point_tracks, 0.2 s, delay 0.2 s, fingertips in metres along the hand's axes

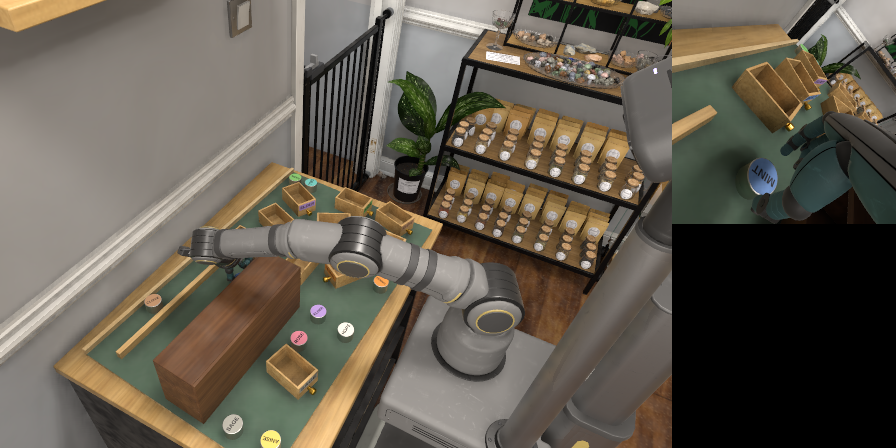R -227 114 1159, -7 73 67, 45 -58 68, 32, tips 12 9 104, 12 70 105, 6 36 62. Base. Camera 939, 7 -73 -68
0: (235.6, 234.7, 1.078)
1: (232.8, 278.4, 1.141)
2: (245.4, 264.2, 1.176)
3 thumb: (0.012, 0.009, 0.104)
4 index: (0.012, 0.070, 0.105)
5 middle: (0.006, 0.036, 0.062)
base: (0.000, 0.000, 0.000)

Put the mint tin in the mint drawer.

0: (236.8, 242.8, 1.095)
1: (233.8, 285.4, 1.158)
2: (246.3, 271.1, 1.194)
